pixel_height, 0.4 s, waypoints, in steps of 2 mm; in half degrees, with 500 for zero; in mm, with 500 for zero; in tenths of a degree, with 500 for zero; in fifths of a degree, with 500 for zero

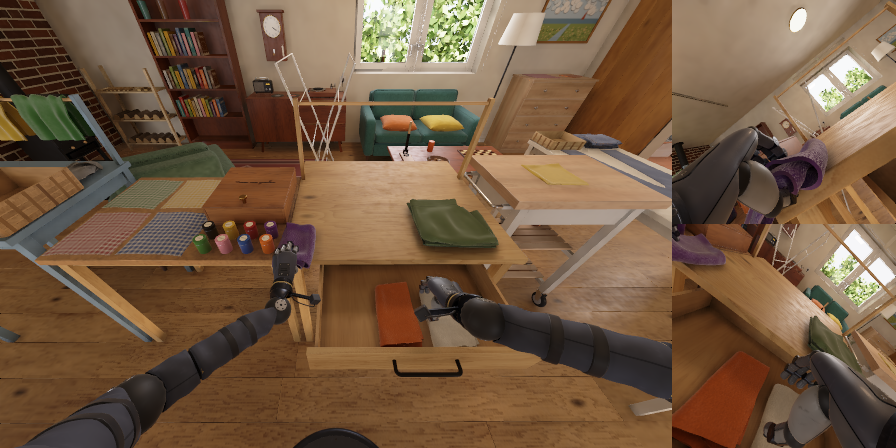R 259 585 326, 0 99 14, 0 -14 99, 62, tips 15 8 124, 21 85 125, 4 85 125, -13 86 122, -28 88 109. L -145 612 526, 0 57 82, 0 82 -57, 27, tips 15 -25 124, 21 -64 124, 4 -71 125, -12 -64 122, -28 -66 109. Base. Head 0 41. Camera 1437, 0 66 75, 100 0 0

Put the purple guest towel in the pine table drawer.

R427302426500500500501t500500500i500500500m500500500r500500500l500500500 L294252418t500500501i500500501m500503501r500503500l500503500 B500500500
